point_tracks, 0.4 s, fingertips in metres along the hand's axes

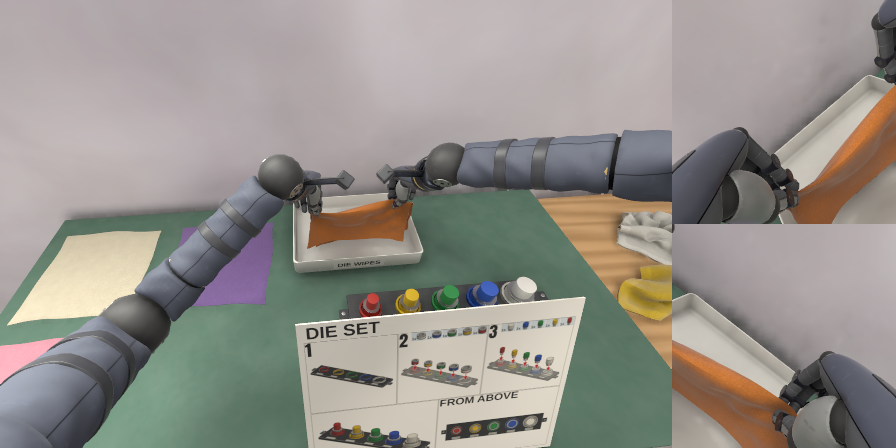R 142 -46 718, -7 67 74, -19 -74 65, 0, tips 16 46 121, 18 61 125, 3 59 124, -13 55 122, -27 57 109. L -47 -34 700, 10 63 77, -8 78 -62, 0, tips 15 -42 125, 22 -53 126, 2 -47 126, -13 -47 122, -28 -49 109. Base. Head 0 48. Camera 661, 0 -67 -74
0: (406.5, 163.1, 0.629)
1: (395.5, 206.9, 0.711)
2: (392.9, 201.1, 0.724)
3 thumb: (0.016, 0.046, 0.121)
4 index: (0.018, 0.061, 0.125)
5 middle: (0.003, 0.059, 0.124)
6 ring: (-0.013, 0.055, 0.122)
7 little: (-0.027, 0.057, 0.109)
10: (306.1, 168.7, 0.608)
11: (314.5, 211.5, 0.694)
12: (315.5, 205.1, 0.706)
13 thumb: (0.015, -0.042, 0.125)
14 index: (0.022, -0.053, 0.126)
15 middle: (0.002, -0.047, 0.126)
16 ring: (-0.013, -0.047, 0.122)
17 little: (-0.028, -0.049, 0.109)
base: (0.000, 0.000, 0.000)
head: (0.000, 0.839)

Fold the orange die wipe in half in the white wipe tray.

0: (409.5, 170.0, 0.609)
1: (398.0, 214.6, 0.691)
2: (395.2, 208.6, 0.704)
3 thumb: (0.020, 0.072, 0.105)
4 index: (0.020, 0.040, 0.117)
5 middle: (0.004, 0.050, 0.120)
6 ring: (-0.013, 0.056, 0.122)
10: (305.9, 175.6, 0.589)
11: (314.5, 218.7, 0.675)
12: (315.5, 212.0, 0.688)
13 thumb: (0.021, -0.082, 0.102)
14 index: (0.019, -0.028, 0.114)
15 middle: (0.005, -0.036, 0.119)
16 ring: (-0.013, -0.048, 0.122)
17 little: (-0.028, -0.050, 0.109)
base: (0.000, 0.000, 0.001)
